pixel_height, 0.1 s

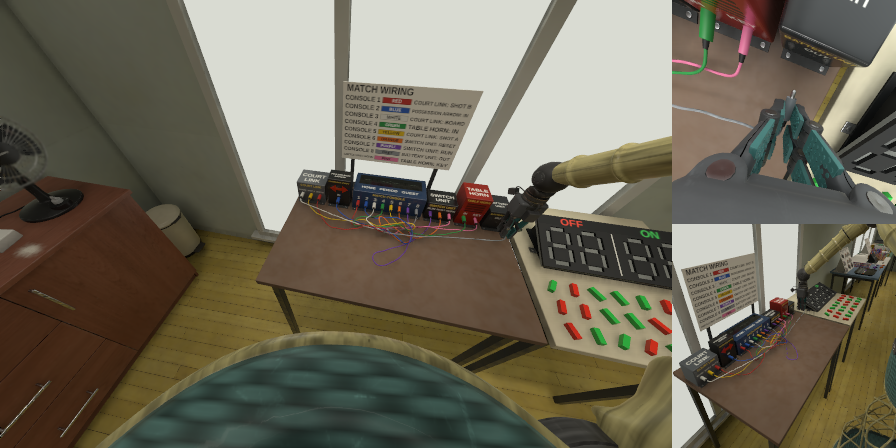R 613 615 527, -1 100 -1, 99 1 -16, 10. Base. Camera 697, 0 74 67, 100 0 0

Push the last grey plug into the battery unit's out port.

R505231064500506499490 B500500500
